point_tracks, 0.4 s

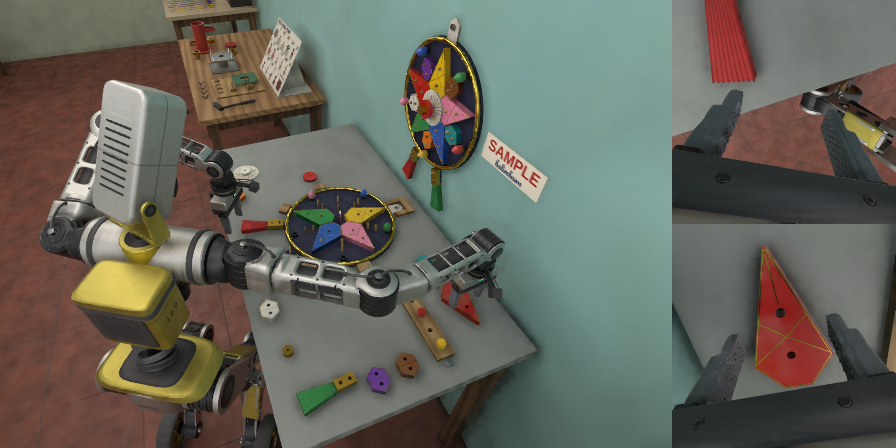R 348 197 1024, 0 72 70, -90 31 -31, 72. L -312 -9 1161, 0 71 70, -21 69 -70, 70. Base. Camera 900, 0 -71 -70
0: (475.8, 268.0, 0.940)
1: (477.9, 290.1, 1.038)
2: (450.5, 302.7, 1.009)
10: (224.4, 189.4, 1.077)
11: (226.5, 230.2, 1.130)
12: (238.3, 210.1, 1.192)
base: (0.000, 0.000, 0.000)

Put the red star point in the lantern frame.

0: (473.7, 272.9, 0.955)
1: (476.2, 294.1, 1.053)
2: (448.8, 306.9, 1.024)
10: (224.4, 189.4, 1.077)
11: (226.6, 230.3, 1.130)
12: (238.3, 210.1, 1.192)
